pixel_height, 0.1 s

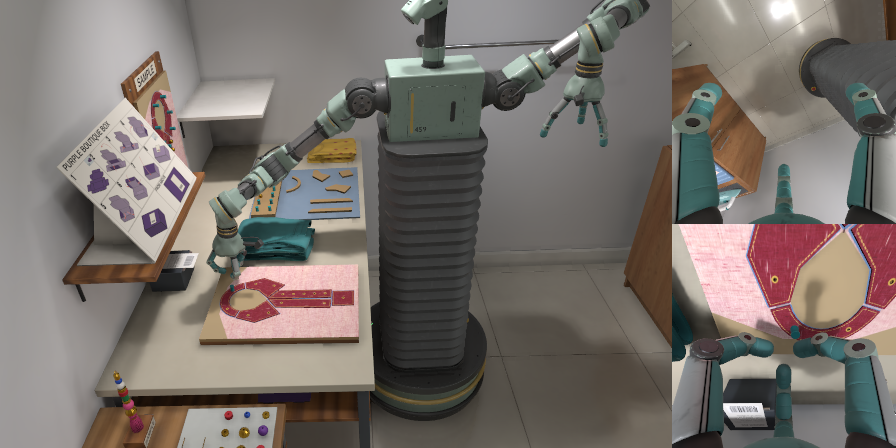R -372 995 1270, -10 100 0, -51 -5 -86, 25, tips 0 -21 132, 18 10 132, -18 10 132. L 596 592 1297, 0 100 0, -100 0 -1, 142, tips 0 82 147, 71 -41 147, -71 -41 147. Base. Camera 1073, -3 55 84, 100 5 0

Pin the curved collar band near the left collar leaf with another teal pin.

R233250117500500503501t500500499i501501501m500500500 L575130481500500500500 B500500500
